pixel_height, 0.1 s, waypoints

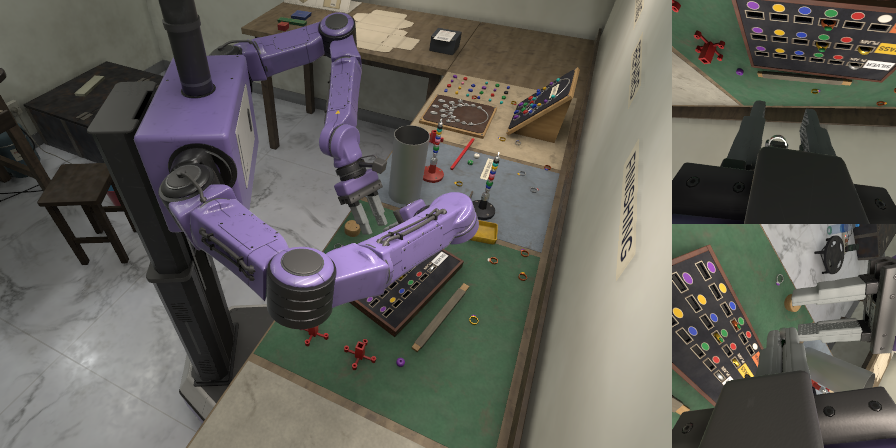R 120 711 691, -42 72 55, -45 -69 57, 5. L 82 734 736, 38 79 -49, 78 2 63, 38. Base. Camera 930, -1 70 71, 100 1 0

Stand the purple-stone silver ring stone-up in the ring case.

R404248163472493473495 L352226137514459538500 B500500500
